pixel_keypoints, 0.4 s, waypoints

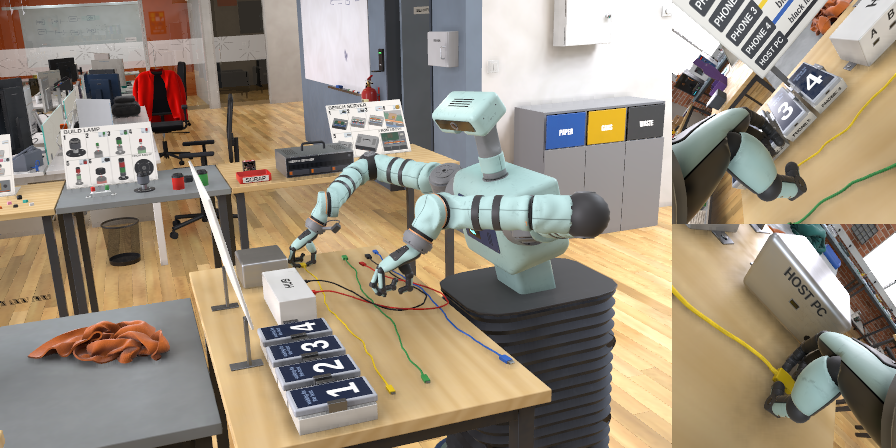R -96 129 2077, 10 95 29, -96 17 -22, 6, tips 15 26 90, 15 53 91, 5 37 63. L 120 153 1477, 5 96 28, 96 -13 25, 15, tips 14 -20 90, 14 -58 92, 5 -37 62. Base. Camera 696, -5 -96 -28

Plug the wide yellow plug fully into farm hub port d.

R462507500470563500465565501t501509496i501491496m500500497 L554526500564604501546608500t500500501i500500500m500500500 B500500500
